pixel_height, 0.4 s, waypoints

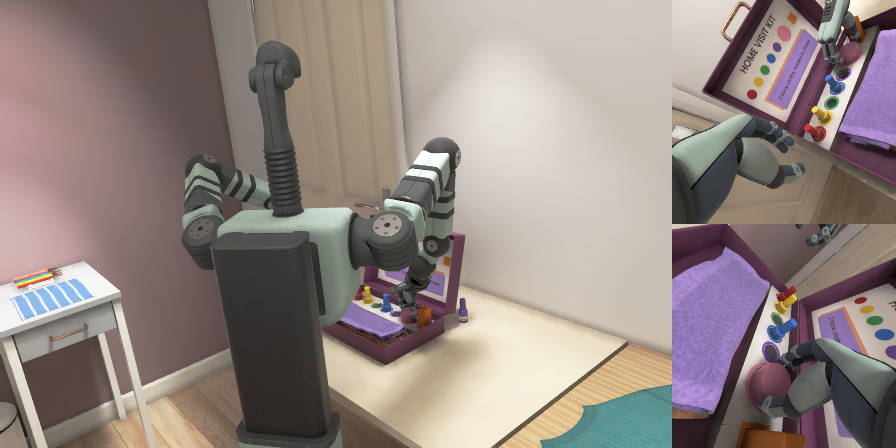R 122 747 1461, 1 100 3, -26 -3 96, 39, tips 12 7 104, 20 60 105, 5 59 105, -8 36 47. L -92 645 1636, 0 100 1, -97 1 -26, 24, tips 13 -21 104, 20 -58 105, 5 -58 105, -9 -34 56. Base. Camera 798, -3 30 95, 99 11 0

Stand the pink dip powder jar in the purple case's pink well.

R408313042500500500485t501519497i499491499m500490496r500500500 L329262153500500500499t500500500i500500500m500500500r500500500 B500500500
